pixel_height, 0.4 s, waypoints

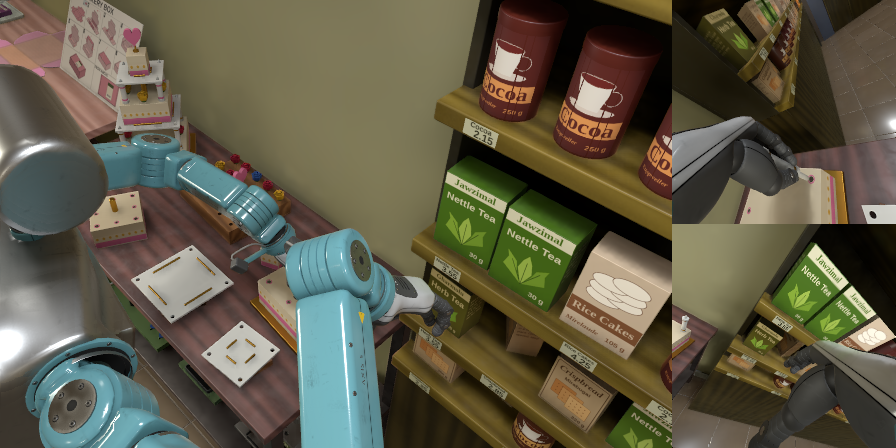R 96 610 440, 0 100 0, 90 0 44, 96, tips 15 -12 123, 21 106 124, 4 106 125. L -23 857 699, -1 100 0, -98 -1 20, 4, tips 15 -37 124, 24 -55 125, 7 -57 125. Base. Camera 1007, 2 68 73, 100 -3 0

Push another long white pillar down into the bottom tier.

R394337397 L308302145500500500496t502485495i498507497m499509496 B500500500
